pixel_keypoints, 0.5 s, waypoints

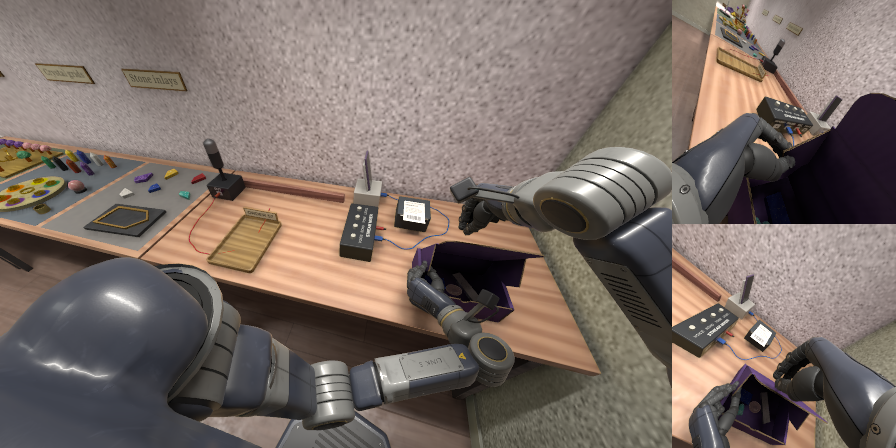R 266 8 450, 3 61 79, 21 -78 59, 0, tips 15 43 124, 24 53 125, 6 51 125, -10 41 61, -21 40 55. L 241 120 604, 34 -41 84, 94 23 -27, 0, tips 17 -39 124, 26 -51 126, 7 -52 125, -10 -43 56, -22 -42 51. Base. Head 30 44. Camera 627, 0 -72 -70

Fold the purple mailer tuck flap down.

R659454539629521531628510531t500503499i500499500m500498499r500500500l500500500 L587611500591566500584563500t503465482i492518492m498510495r500500500l500500500 B500500500
